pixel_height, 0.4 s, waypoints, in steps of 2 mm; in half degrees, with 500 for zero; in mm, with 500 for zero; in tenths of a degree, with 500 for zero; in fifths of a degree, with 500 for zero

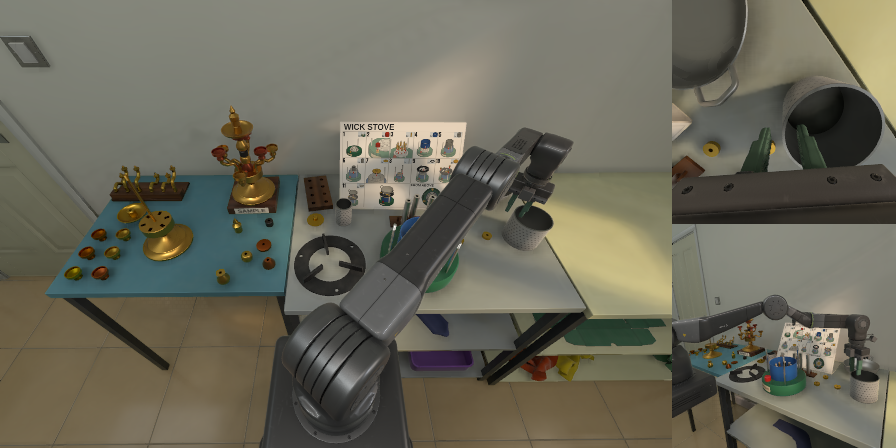R 572 697 681, 0 100 0, 81 0 -58, 30. Base. Head 0 48. Camera 1575, 0 75 67, 100 0 0

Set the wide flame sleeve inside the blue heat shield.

R513211434500500500500 B500500500 E500499
